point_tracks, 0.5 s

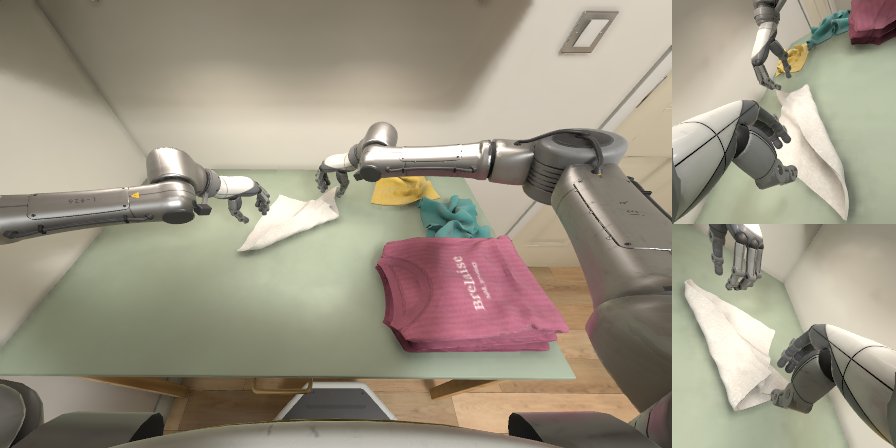R -15 -105 741, -9 61 78, -87 -43 24, 35, tips 14 25 134, 25 76 135, 7 76 135, -11 77 131. L -230 -27 659, 0 60 80, -74 54 -40, 36, tips 14 -25 134, 25 -77 135, 6 -77 135, -11 -77 131. Base. Head 0 49. Camera 1327, 0 -66 -75
0: (333.5, 158.2, 0.647)
1: (337.9, 193.2, 0.735)
2: (322.8, 186.3, 0.748)
3: (0.014, 0.025, 0.134)
4: (0.025, 0.076, 0.135)
5: (0.007, 0.076, 0.135)
6: (-0.011, 0.077, 0.131)
10: (239.2, 181.8, 0.564)
11: (244.2, 218.7, 0.648)
12: (261.8, 208.4, 0.671)
13: (0.014, -0.025, 0.134)
14: (0.025, -0.077, 0.135)
15: (0.006, -0.077, 0.135)
16: (-0.011, -0.077, 0.131)
base: (0.000, 0.000, 0.000)
head: (0.000, 0.851)

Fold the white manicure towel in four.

0: (332.1, 153.9, 0.662)
1: (337.9, 188.7, 0.749)
2: (322.3, 183.2, 0.761)
10: (254.2, 163.1, 0.607)
11: (256.4, 199.1, 0.693)
12: (273.8, 191.4, 0.712)
13: (0.014, -0.024, 0.134)
head: (-0.003, 0.851)
